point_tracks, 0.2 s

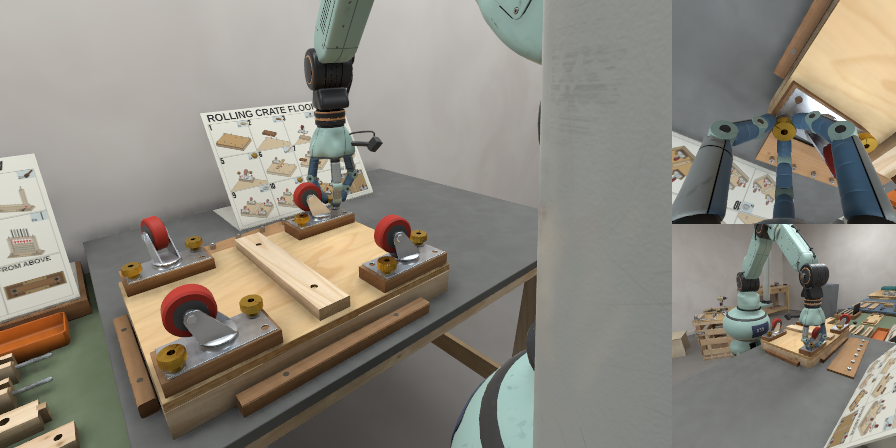R -3 -56 791, 5 92 39, -78 28 -56, 22, tips 0 -19 146, 17 9 146, -17 10 146. Base. Camera 352, -5 -92 -39
0: (330.5, 139.4, 0.745)
1: (341.2, 194.3, 0.803)
2: (325.5, 199.0, 0.780)
3: (0.000, -0.019, 0.146)
4: (0.017, 0.009, 0.146)
5: (-0.017, 0.010, 0.146)
base: (0.000, 0.000, 0.000)

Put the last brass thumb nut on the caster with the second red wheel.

0: (330.6, 137.8, 0.744)
1: (338.8, 193.7, 0.798)
2: (328.3, 196.7, 0.783)
3: (0.000, -0.011, 0.143)
4: (0.007, 0.003, 0.141)
5: (-0.007, 0.004, 0.141)
